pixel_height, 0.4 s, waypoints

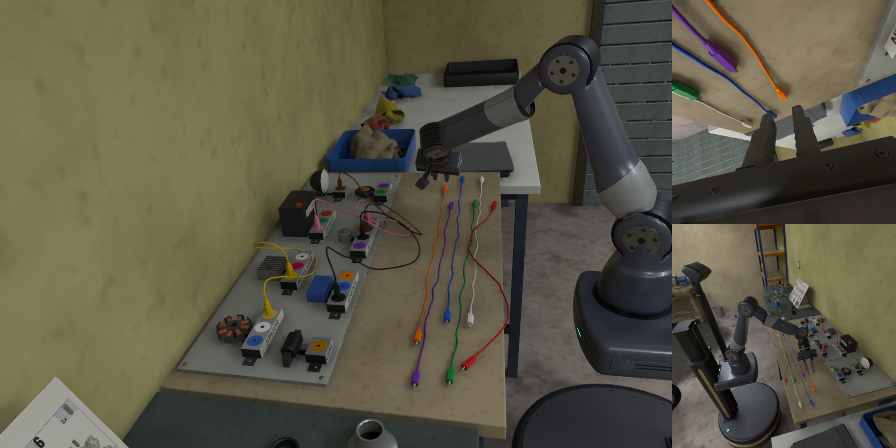R 223 609 1383, 17 72 68, -94 -9 33, 21. Base. Camera 684, -5 46 88, 99 11 0

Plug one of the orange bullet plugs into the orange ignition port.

R443181045508489487500 B500500500
